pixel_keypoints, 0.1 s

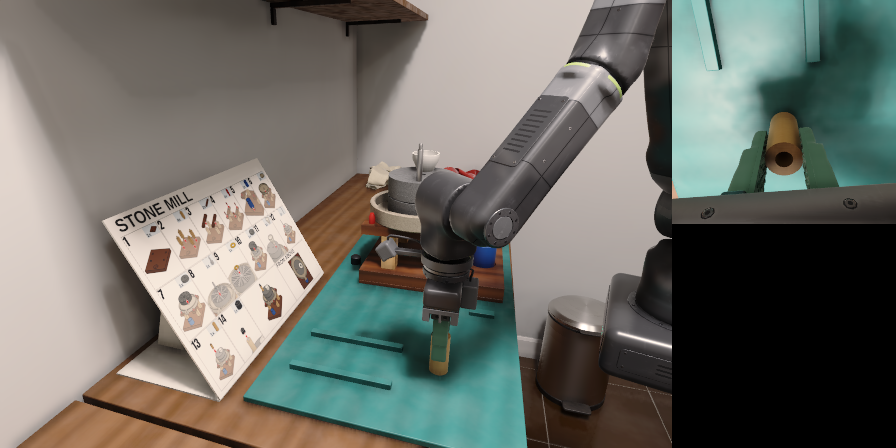R 156 182 646, 2 94 35, 32 -34 89, 26. Camera 1258, -2 -94 -35

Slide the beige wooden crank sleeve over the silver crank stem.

R608542506601656524603645487
